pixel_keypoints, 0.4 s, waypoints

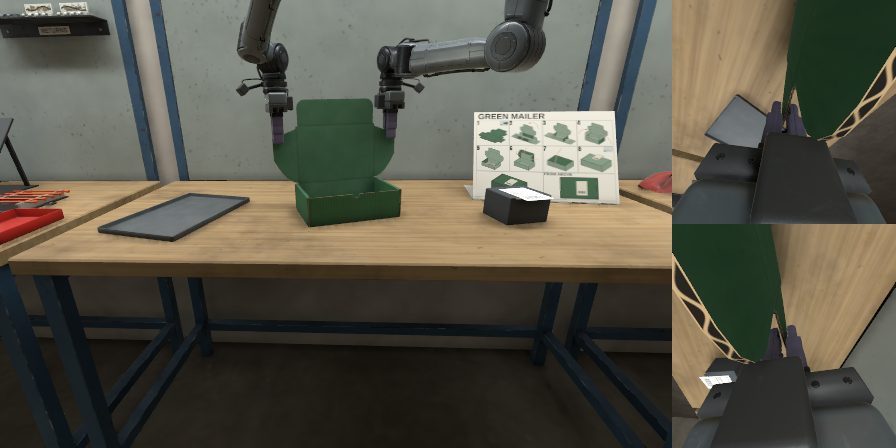R 165 -278 1087, 2 95 32, -29 -30 91, 11. L -164 -239 996, 2 95 32, 28 30 -91, 11. Base. Camera 323, -2 -94 -34

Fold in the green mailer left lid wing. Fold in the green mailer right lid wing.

R553303501554365504551364497 L438305500442373504441372496 B500500500
